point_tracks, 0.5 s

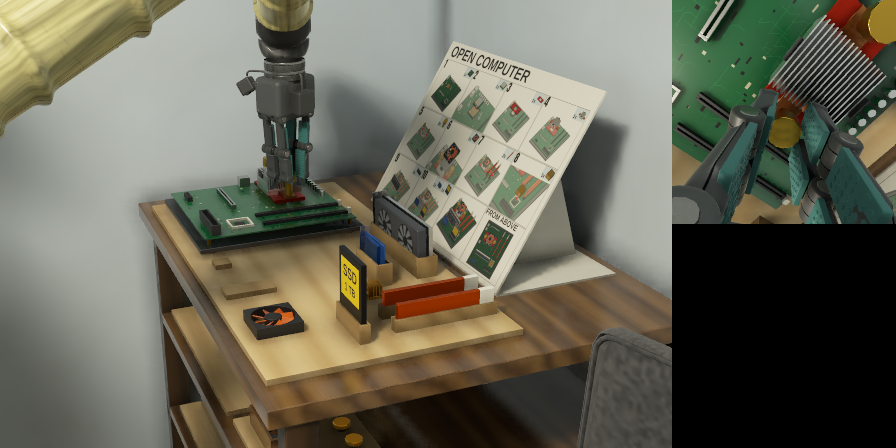R -77 -91 1545, 1 94 35, 71 -26 66, 21. Camera 544, -1 -94 -35
0: (284.5, 91.8, 1.503)
1: (277.1, 168.8, 1.532)
2: (296.4, 163.1, 1.559)

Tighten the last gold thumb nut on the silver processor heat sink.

0: (284.2, 91.7, 1.504)
1: (281.2, 165.6, 1.549)
2: (293.0, 166.6, 1.542)
